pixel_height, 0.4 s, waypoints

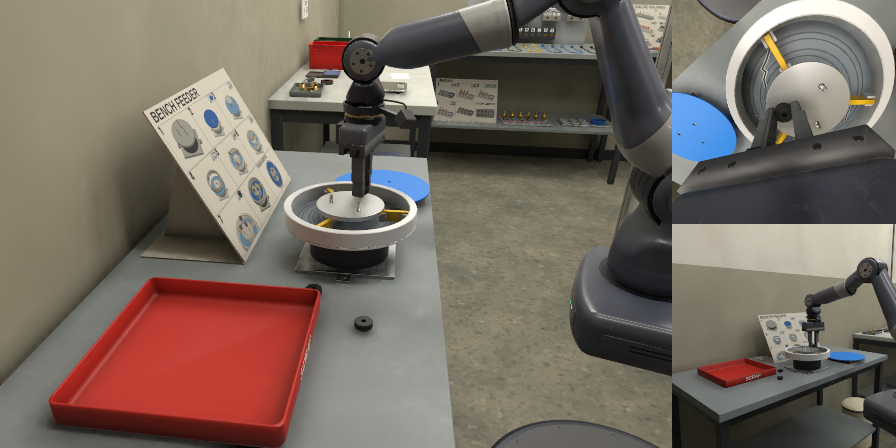R 51 358 923, 1 100 0, -37 0 -93, 23. Camera 479, 1 42 91, 100 -1 0

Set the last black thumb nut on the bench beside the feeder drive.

R360175142500555501477
